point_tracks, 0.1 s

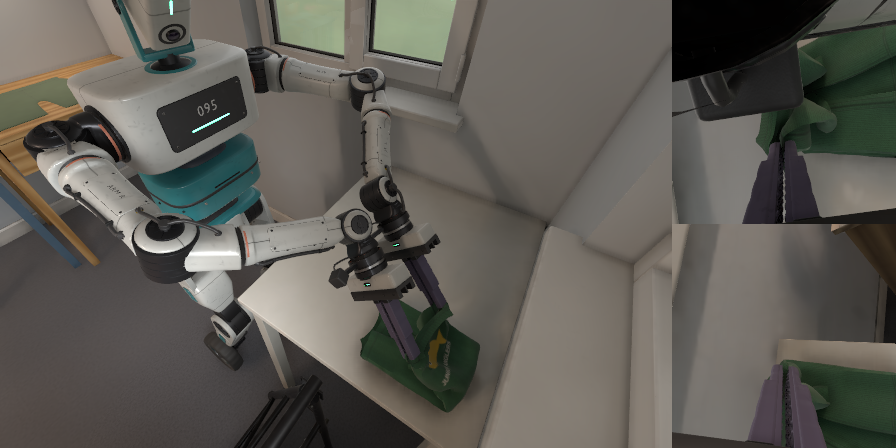R 139 239 584, 43 90 4, -55 23 80, 5. L 215 163 656, 49 86 9, -54 23 81, 4. Base. Camera 1507, -1 -70 -72
0: (381.8, 292.5, 0.580)
1: (413.4, 349.9, 0.575)
2: (403.8, 348.6, 0.594)
10: (409.2, 251.2, 0.645)
11: (431.5, 299.7, 0.666)
12: (440.5, 299.4, 0.646)
base: (0.000, 0.000, 0.000)

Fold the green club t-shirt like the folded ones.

0: (380.2, 292.7, 0.583)
1: (410.7, 349.7, 0.580)
2: (402.9, 348.6, 0.596)
10: (407.6, 251.6, 0.648)
11: (430.5, 299.8, 0.667)
12: (438.0, 299.6, 0.651)
